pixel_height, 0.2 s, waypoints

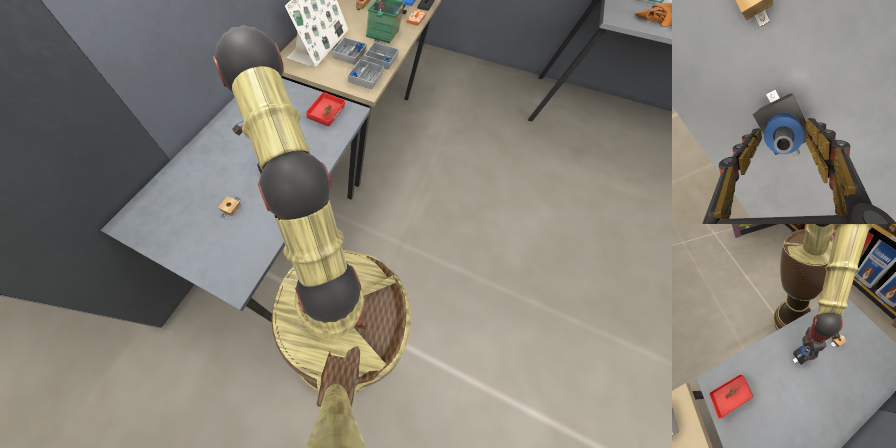R -268 829 747, 0 100 0, -64 0 77, 70. Camera 935, 0 89 46, 100 0 0

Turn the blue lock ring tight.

R267151113501500501515
